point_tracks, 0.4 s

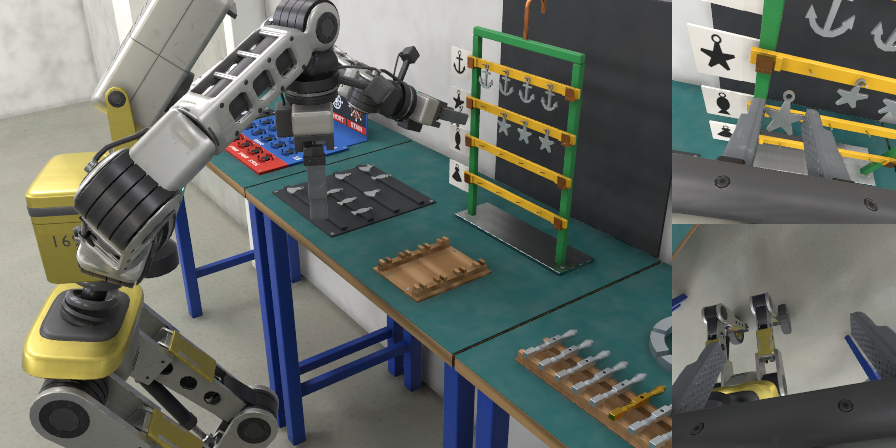R -23 -46 979, 5 89 46, 4 46 -89, 110. L 223 -206 1450, 81 10 58, 51 38 -77, 34. Base. Camera 1530, -5 -89 -46
0: (310.7, 97.0, 0.924)
1: (316.4, 167.2, 1.037)
2: (317.9, 210.1, 0.921)
10: (405.0, 101.7, 1.380)
11: (461.8, 118.0, 1.429)
12: (444.0, 110.3, 1.471)
base: (0.000, 0.000, 0.000)

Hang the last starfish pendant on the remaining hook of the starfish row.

0: (310.8, 97.0, 0.924)
1: (316.4, 167.1, 1.037)
2: (318.0, 210.0, 0.922)
10: (417.3, 104.0, 1.371)
11: (474.2, 115.5, 1.421)
12: (457.6, 108.8, 1.458)
